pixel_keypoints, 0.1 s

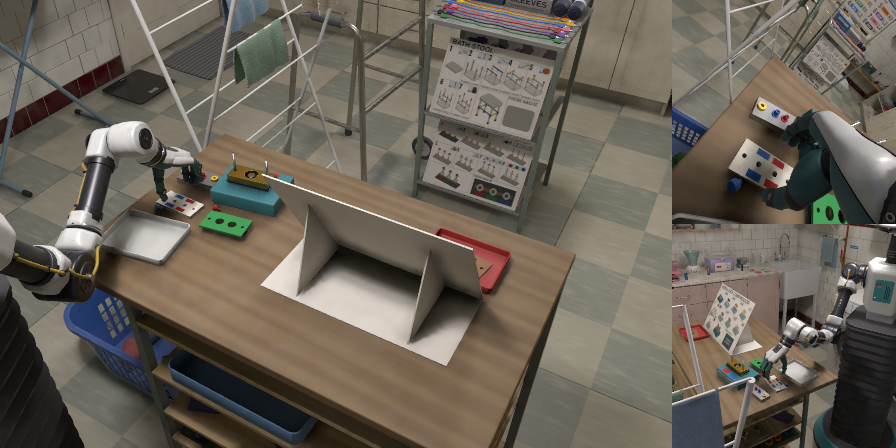R -377 -87 1545, 0 76 65, 52 -56 65, 66, tips 15 6 124, 21 87 126, 4 87 125, -12 87 121, -27 90 109. Base. Camera 993, -1 -76 -65

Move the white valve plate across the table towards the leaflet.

R333389506328466504355436507t500500500i500500500m500500500r500500500l500500500 B500500500
